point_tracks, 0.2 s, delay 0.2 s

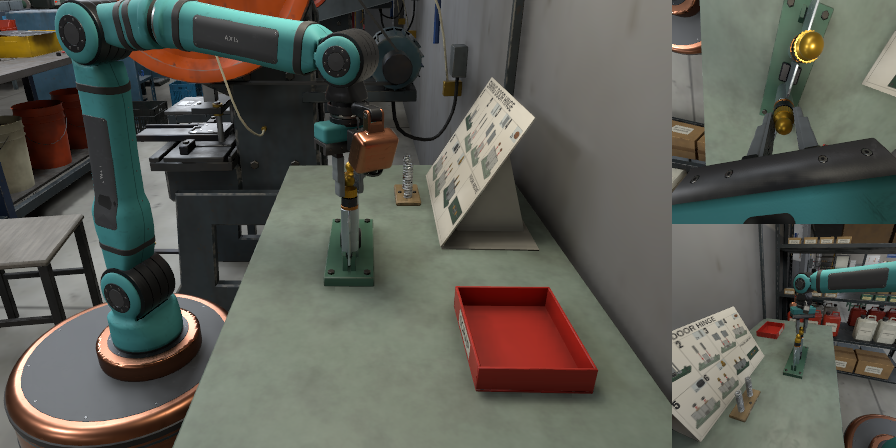R 24 -65 949, 2 91 42, 90 -20 39, 27. Camera 498, -2 -91 -42
0: (347.5, 120.2, 0.899)
1: (336.7, 188.8, 0.940)
2: (359.8, 184.1, 0.959)

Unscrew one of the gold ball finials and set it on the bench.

0: (347.3, 120.2, 0.899)
1: (348.0, 188.5, 0.941)
2: (348.2, 184.5, 0.959)
